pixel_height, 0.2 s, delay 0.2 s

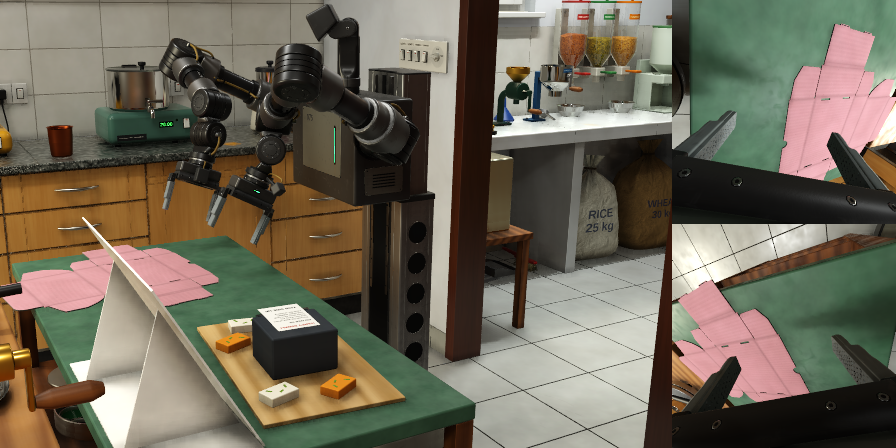R -381 520 2069, -23 91 -35, 85 36 38, 110. L -239 520 1881, -41 88 -23, -77 -47 -43, 110. Base. Camera 618, 0 26 97, 100 0 0

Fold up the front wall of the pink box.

R187210097500500500500 L233230098500500500500 B520500500
